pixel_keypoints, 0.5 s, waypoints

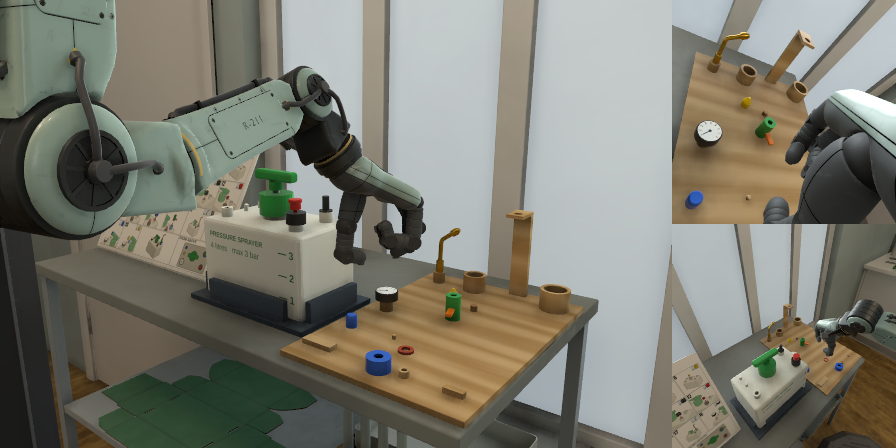R 64 55 831, 2 96 26, 93 -12 35, 24, tips 22 24 130, 23 82 130, 8 53 89, -13 48 79. Base. Camera 385, -1 -97 -24

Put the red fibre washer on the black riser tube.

R565554480550679483575674475t501506499i500500500m499500501r499500501 B500500500
